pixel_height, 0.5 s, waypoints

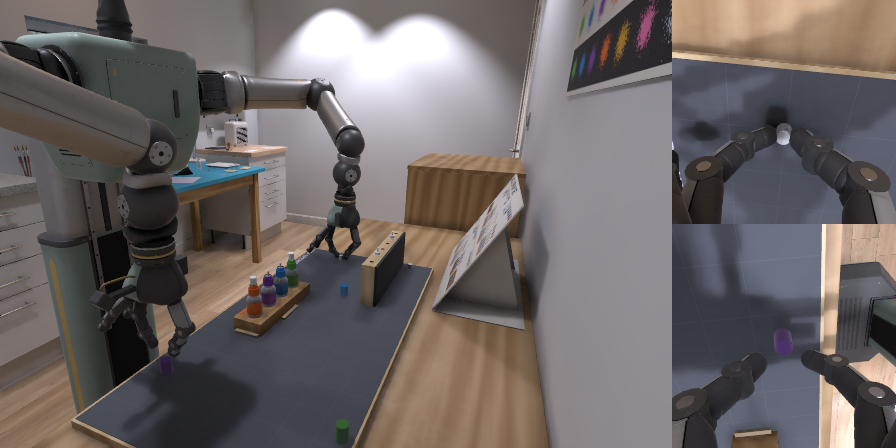R -271 366 531, -4 100 3, -92 -5 39, 26, tips 0 -23 145, 23 102 129, 0 21 147, -23 102 129. L 23 404 1033, -4 100 1, 93 4 -37, 8, tips 0 13 145, 23 -89 139, 0 -12 146, -23 -91 138. Base. Camera 440, 1 29 96, 100 -2 0

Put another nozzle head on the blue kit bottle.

R162341074500500500501t500501500i500500500m500500500r500500500 L331239094500500500492t500492497i500512506m500513495r500507504 B500500500
